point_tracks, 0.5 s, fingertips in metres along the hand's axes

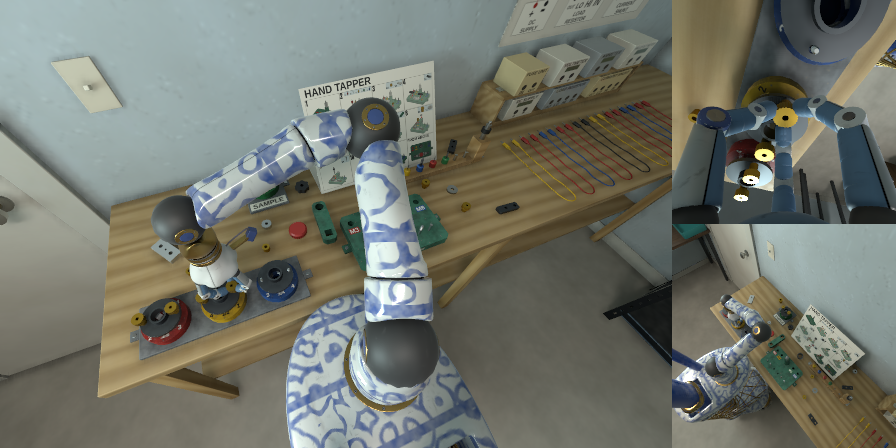R -235 137 632, -1 57 82, 26 79 -55, 18, tips 0 -16 144, 17 9 145, -15 8 145. Base. Head -22 55. Camera 676, 0 -57 -82
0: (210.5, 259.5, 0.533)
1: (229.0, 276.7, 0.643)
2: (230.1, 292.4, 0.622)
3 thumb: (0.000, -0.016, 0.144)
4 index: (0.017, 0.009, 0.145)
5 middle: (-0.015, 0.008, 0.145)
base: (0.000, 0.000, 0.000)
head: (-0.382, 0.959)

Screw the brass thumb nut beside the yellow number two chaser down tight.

0: (211.6, 258.9, 0.533)
1: (233.5, 279.6, 0.638)
2: (227.2, 288.3, 0.626)
3 thumb: (0.000, -0.002, 0.136)
4 index: (-0.009, -0.004, 0.129)
5 middle: (0.008, -0.004, 0.130)
